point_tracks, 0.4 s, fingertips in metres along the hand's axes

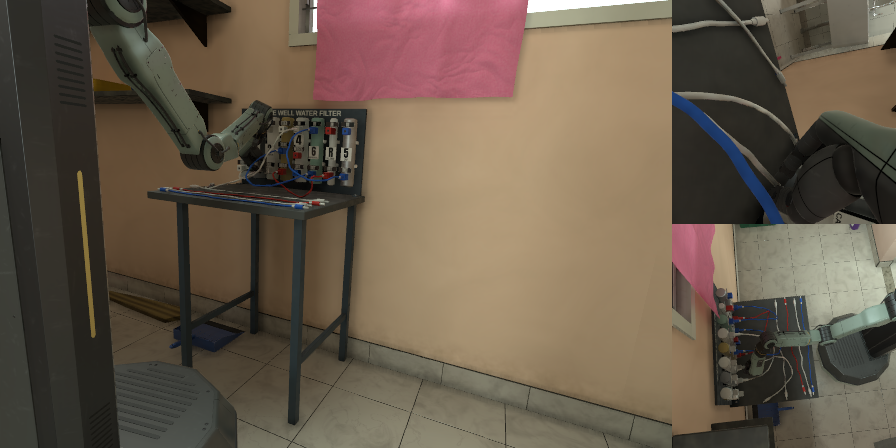R -309 -227 1476, 34 66 67, -91 4 42, 0, tips 22 44 148, 23 65 150, 8 52 78, -13 50 70. Base. Camera 887, 5 -98 -20
0: (245.2, 144.3, 1.396)
1: (261.9, 167.6, 1.472)
2: (258.0, 168.1, 1.481)
3 thumb: (0.022, 0.044, 0.148)
4 index: (0.023, 0.065, 0.150)
5 middle: (0.008, 0.052, 0.078)
6 ring: (-0.013, 0.050, 0.070)
base: (0.000, 0.000, 0.000)

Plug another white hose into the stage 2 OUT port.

0: (244.4, 144.8, 1.391)
1: (261.4, 168.0, 1.468)
2: (257.4, 168.5, 1.476)
3 thumb: (0.023, 0.075, 0.135)
4 index: (0.028, 0.035, 0.135)
5 middle: (0.008, 0.053, 0.076)
6 ring: (-0.013, 0.051, 0.068)
base: (0.000, 0.000, -0.001)
